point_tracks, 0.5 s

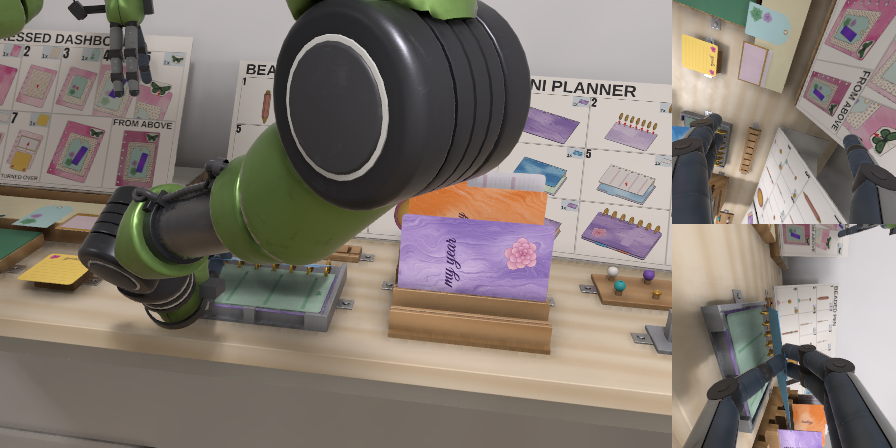R -147 44 844, 16 -18 97, 5 -98 -19, 0, tips 0 -6 143, 12 6 146, -12 6 146. L -322 -232 1118, 6 94 33, -5 -32 94, 126, tips 0 75 145, 12 -74 147, -12 -74 147. Base. Camera 434, 3 -94 -35
0: (176.9, 284.7, 0.728)
1: (214.3, 266.6, 0.846)
2: (214.6, 250.7, 0.842)
3: (0.000, -0.006, 0.143)
4: (0.012, 0.006, 0.146)
5: (-0.012, 0.006, 0.146)
10: (124.1, 2.0, 1.079)
11: (145.0, 74.3, 1.187)
12: (125.1, 85.9, 1.049)
13: (0.000, 0.075, 0.145)
14: (0.012, -0.074, 0.147)
15: (-0.012, -0.074, 0.147)
base: (0.000, 0.000, 0.000)

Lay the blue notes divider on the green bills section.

0: (181.6, 305.7, 0.743)
1: (217.7, 281.7, 0.861)
2: (218.0, 266.3, 0.857)
3: (0.000, 0.016, 0.130)
4: (0.012, -0.017, 0.133)
5: (-0.012, -0.018, 0.132)
